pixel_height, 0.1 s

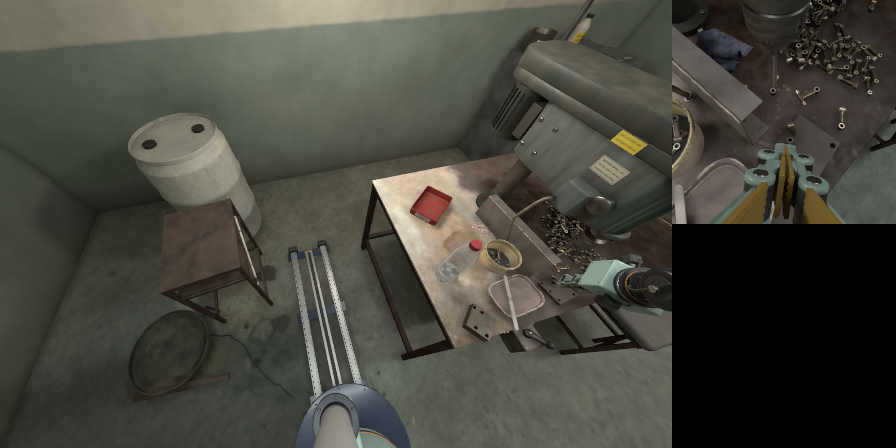R 778 736 262, 27 89 36, 79 1 -61, 0. Base. Camera 840, 0 83 56, 100 0 0

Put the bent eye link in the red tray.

R566281104500500500527
